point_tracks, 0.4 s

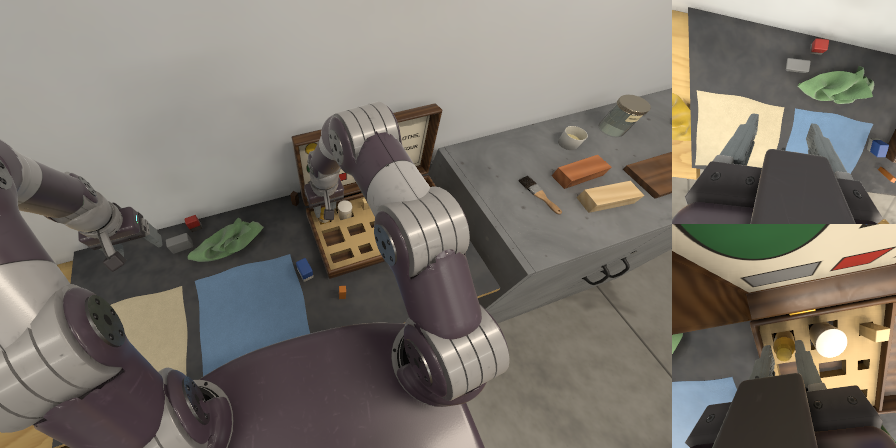R -35 -41 931, -4 45 89, 94 -28 18, 32. L -436 46 705, -7 39 92, 94 -27 18, 70. Base. Head -14 57. Camera 834, 0 -54 -84
0: (323.3, 186.2, 0.824)
1: (314.6, 211.3, 0.927)
2: (331.5, 206.5, 0.936)
10: (104.5, 222.5, 0.594)
11: (158.4, 238.0, 0.713)
12: (115.1, 249.6, 0.697)
base: (0.000, 0.000, 0.000)
head: (-0.250, 1.000)

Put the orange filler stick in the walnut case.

0: (322.9, 175.4, 0.784)
1: (313.0, 203.1, 0.886)
2: (332.4, 197.7, 0.896)
10: (104.5, 222.6, 0.594)
11: (158.4, 238.0, 0.713)
12: (115.1, 249.6, 0.697)
